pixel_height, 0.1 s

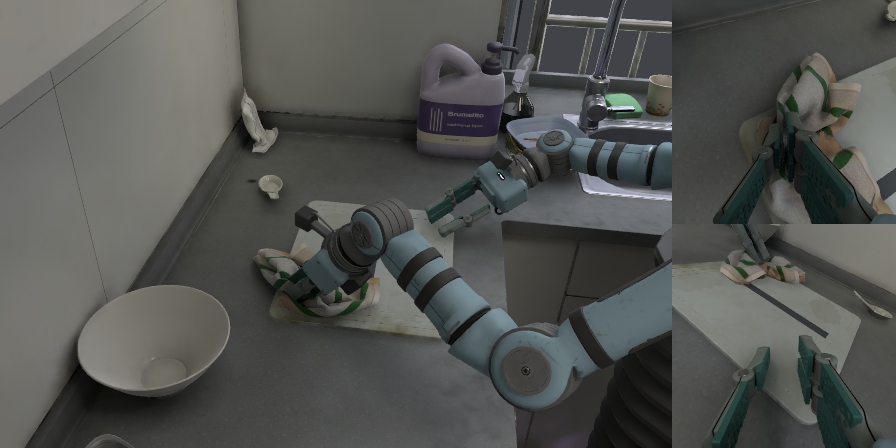R 192 650 960, -86 43 -28, -42 -27 86, 31. L -48 644 766, -47 78 42, 58 -9 81, 3. Camera 680, 0 57 82, 100 -1 0

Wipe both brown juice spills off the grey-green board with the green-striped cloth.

R441223019500500497500 L294274059499496499502
